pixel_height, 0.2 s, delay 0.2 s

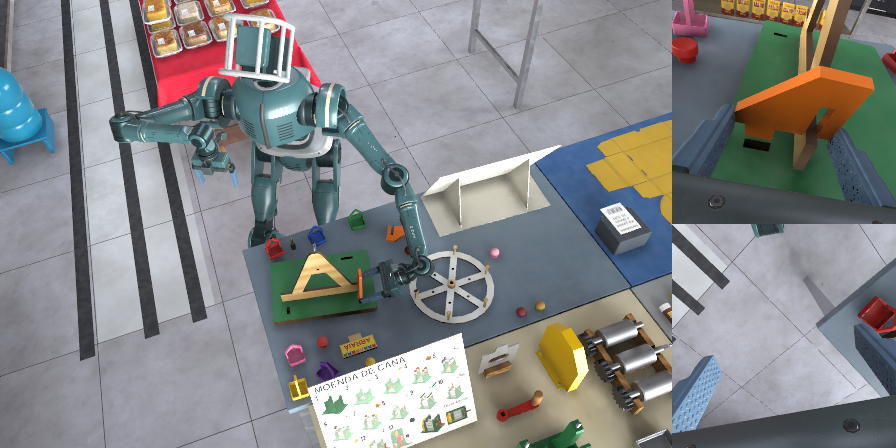R -516 1372 1257, 0 100 0, 98 0 -20, 110. L -55 1568 934, -92 37 -10, -11 0 99, 76. Base. Camera 1631, -7 79 61, 100 9 0

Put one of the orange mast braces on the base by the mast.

R218180259 L362289053500500500490 B500500500
